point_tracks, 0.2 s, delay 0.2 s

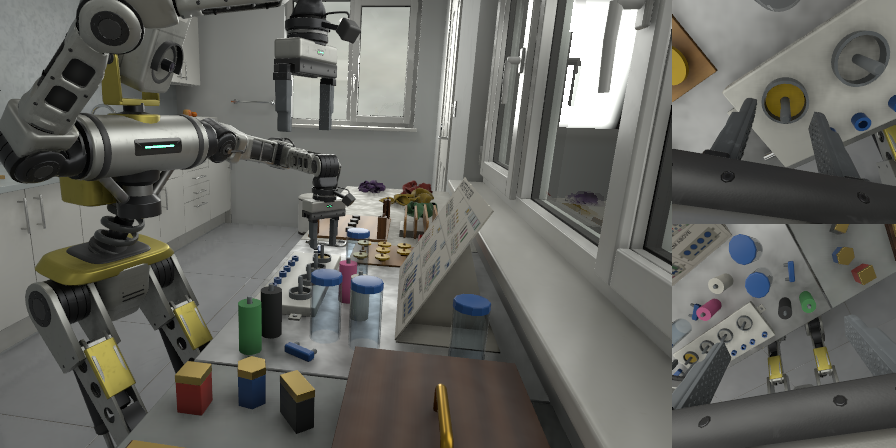R -48 -162 731, -3 97 24, -49 20 -85, 110. L -35 51 1242, -4 97 24, -81 11 -58, 52. Base. Camera 420, 3 -97 -24
0: (306.6, 42.6, 0.702)
1: (325.7, 122.1, 0.786)
2: (281.6, 122.7, 0.676)
10: (323.5, 198.4, 1.213)
11: (311.2, 243.5, 1.221)
12: (332.8, 239.9, 1.262)
base: (0.000, 0.000, 0.000)

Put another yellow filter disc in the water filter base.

0: (306.6, 42.7, 0.702)
1: (325.8, 122.1, 0.786)
2: (281.7, 122.7, 0.676)
10: (351.4, 190.0, 1.234)
11: (339.6, 234.8, 1.238)
12: (359.0, 230.8, 1.287)
